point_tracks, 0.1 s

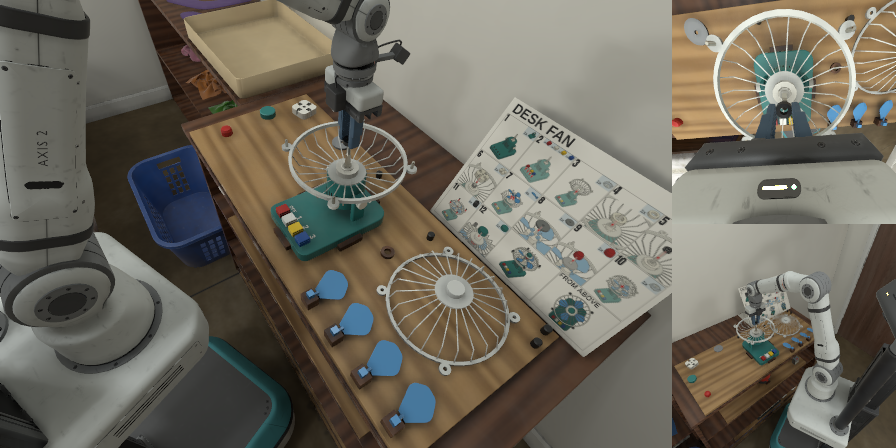R 25 -166 701, -3 63 78, 53 67 -52, 22. Base. Camera 674, 3 -63 -78
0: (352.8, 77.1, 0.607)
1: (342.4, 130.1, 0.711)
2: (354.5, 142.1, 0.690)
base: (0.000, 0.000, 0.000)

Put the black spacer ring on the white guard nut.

0: (352.6, 83.6, 0.616)
1: (343.2, 135.9, 0.719)
2: (353.4, 146.1, 0.700)
base: (0.000, 0.000, -0.001)
